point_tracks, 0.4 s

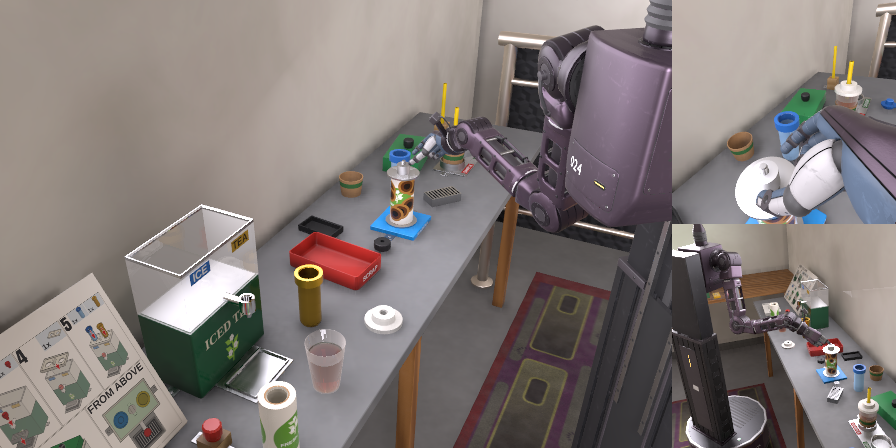R 188 -163 1524, -69 50 51, 24 -51 83, 28, tips 12 12 105, 12 67 106, 5 36 62, -8 33 56, -18 33 50. Base. Camera 845, -2 -86 -51
0: (453.0, 125.9, 1.462)
1: (412.1, 159.3, 1.504)
2: (414.9, 150.9, 1.543)
3: (0.012, 0.012, 0.105)
4: (0.012, 0.067, 0.106)
5: (0.005, 0.036, 0.062)
6: (-0.008, 0.033, 0.056)
7: (-0.018, 0.033, 0.050)
base: (0.000, 0.000, 0.000)

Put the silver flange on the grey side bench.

0: (445.3, 134.4, 1.484)
1: (404.3, 165.7, 1.528)
2: (408.2, 157.6, 1.567)
3: (0.012, 0.011, 0.105)
4: (0.012, 0.068, 0.106)
6: (-0.008, 0.034, 0.055)
7: (-0.017, 0.033, 0.050)
base: (0.000, 0.000, 0.001)
